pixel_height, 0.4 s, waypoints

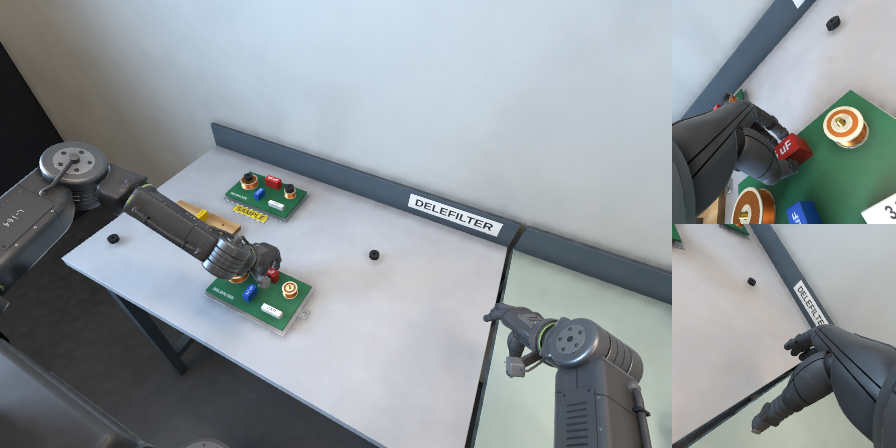R 304 579 269, 0 100 0, -5 0 100, 81, tips 13 -10 103, 18 89 104, 3 90 105, -11 90 102, -24 88 86. L -145 691 494, -1 100 4, -45 3 -89, 15, tips 10 -24 104, 18 -52 105, 0 -52 104, -9 -36 47, -19 -35 42. Base. Camera 731, 2 72 69, 100 -2 0

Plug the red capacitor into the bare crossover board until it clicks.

R499341152500500500500 L269272037500499500499t500501500i500499500m500499500r500500500l500500500 B500500500
